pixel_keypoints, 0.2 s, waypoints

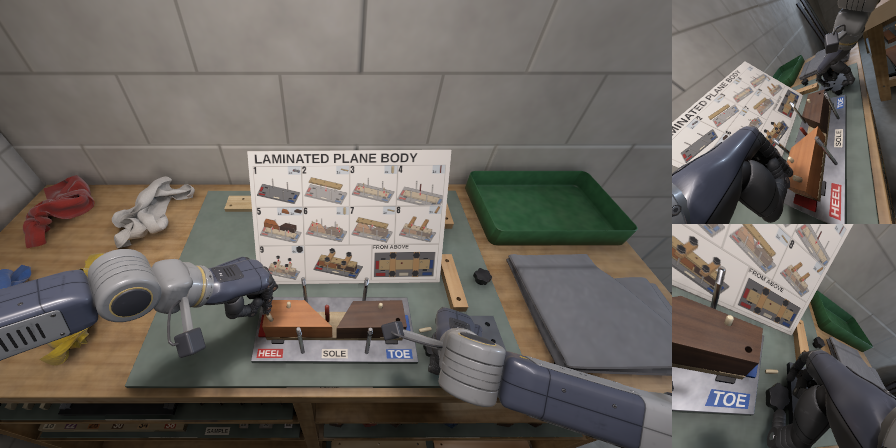R 193 236 612, 0 69 72, 38 -67 64, 27, tips 16 18 106, 16 76 108, 6 44 74, -10 40 66, -22 39 60. L -127 151 569, 16 64 76, -78 55 -30, 0, tips 21 -44 80, 17 -47 124, 6 -43 74, -10 -41 66, -22 -39 60. Base. Head 0 46. Camera 644, 0 -69 -72

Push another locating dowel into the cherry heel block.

R614639505595701501600664507t500499500i501500500m500500500r500500499l500500500 L402575513t501500501i500499501m500500500r500500500l500500500 B500500500
